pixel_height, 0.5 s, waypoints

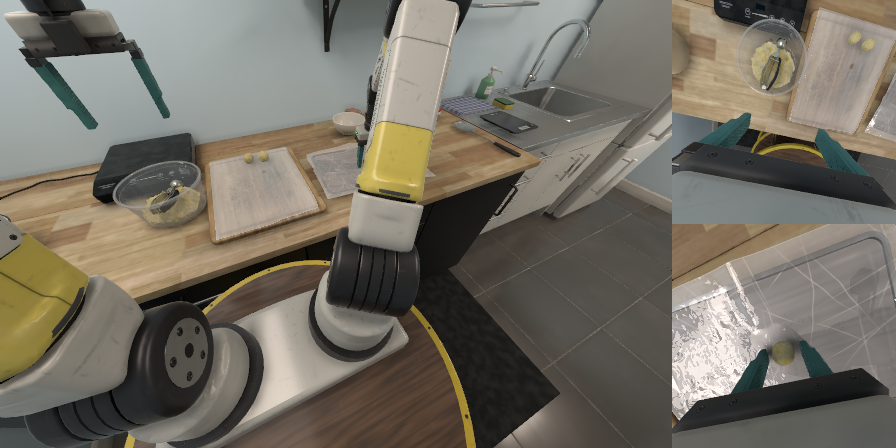R 121 473 759, -4 99 13, 97 0 23, 54. L -395 173 440, 0 100 0, 91 0 41, 110. Camera 496, 0 73 68, 100 0 0

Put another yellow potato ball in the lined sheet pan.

R362151069500497500500 L127114324500500500500
